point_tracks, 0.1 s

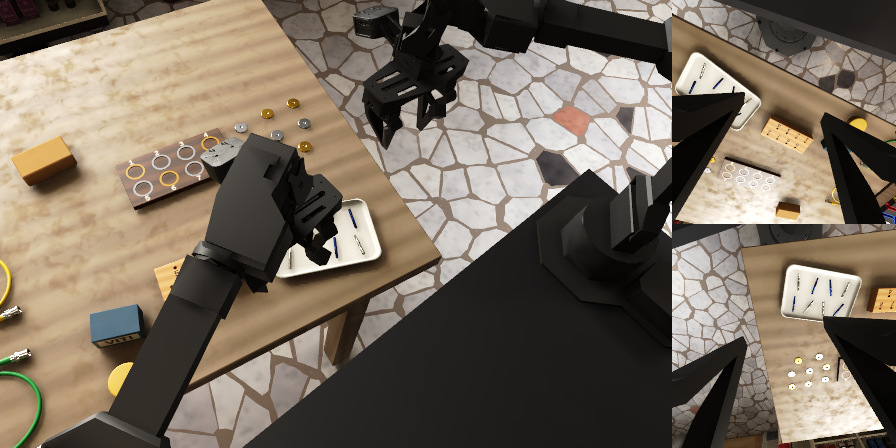R 92 -130 740, -11 56 82, -78 46 -42, 66. L -62 52 643, -2 53 85, -76 54 -35, 66. Camera 826, 8 -48 -87
0: (422.2, 59.8, 0.641)
1: (423.0, 118.0, 0.758)
2: (378.2, 142.0, 0.722)
10: (276.5, 212.1, 0.541)
11: (255.2, 286.7, 0.628)
12: (311.8, 246.3, 0.658)

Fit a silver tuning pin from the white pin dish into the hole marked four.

0: (422.2, 59.8, 0.641)
1: (420.7, 119.3, 0.756)
2: (380.8, 140.6, 0.724)
